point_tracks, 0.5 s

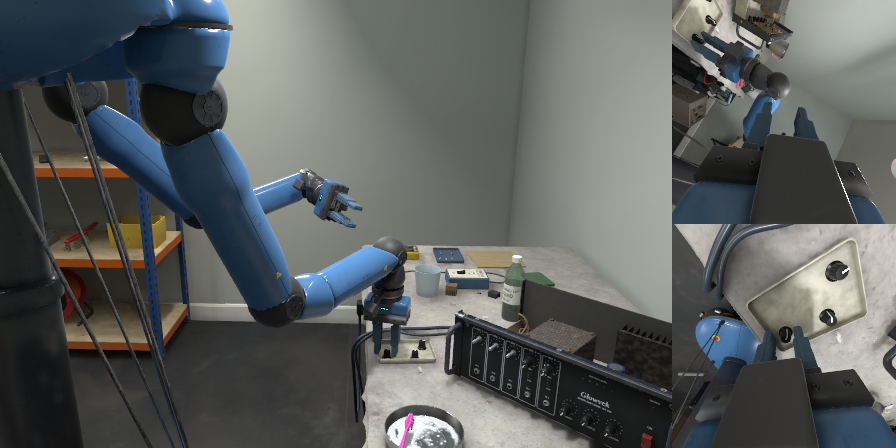R 112 278 1229, 0 96 28, 95 9 -29, 28. L 39 -21 1317, 53 40 -75, 34 -91 -24, 34. Base. Camera 1393, 0 -96 -28
0: (386.5, 297.8, 1.195)
1: (374.8, 345.5, 1.236)
2: (395.7, 348.8, 1.222)
10: (325.2, 196.4, 1.407)
11: (355.1, 204.0, 1.311)
12: (347.4, 224.7, 1.324)
base: (0.000, 0.000, 0.000)

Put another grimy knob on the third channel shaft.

0: (386.6, 296.5, 1.195)
1: (380.9, 345.3, 1.232)
2: (389.7, 346.6, 1.226)
10: (325.2, 196.4, 1.407)
11: (355.1, 204.1, 1.311)
12: (347.3, 224.8, 1.324)
